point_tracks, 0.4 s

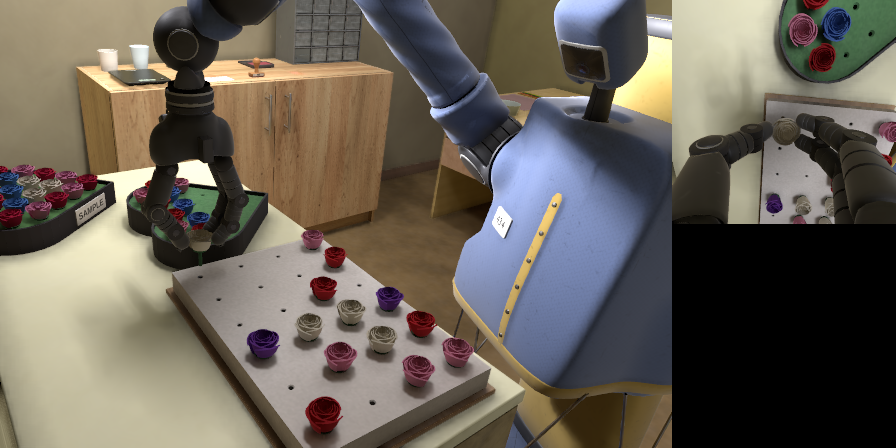R -199 12 764, -7 89 45, 80 -22 56, 28, tips 0 -25 176, 15 25 178, -15 25 178. Base. Camera 1256, 8 -89 -44
0: (192.1, 151.6, 0.710)
1: (180.8, 235.0, 0.751)
2: (212.0, 227.3, 0.778)
3: (0.000, -0.025, 0.176)
4: (0.015, 0.025, 0.178)
5: (-0.015, 0.025, 0.178)
base: (0.000, 0.000, 0.000)

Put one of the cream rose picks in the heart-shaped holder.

0: (195.6, 112.2, 0.767)
1: (189.7, 190.8, 0.812)
2: (209.6, 186.8, 0.830)
3: (0.000, -0.017, 0.174)
4: (0.015, 0.019, 0.176)
5: (-0.015, 0.019, 0.177)
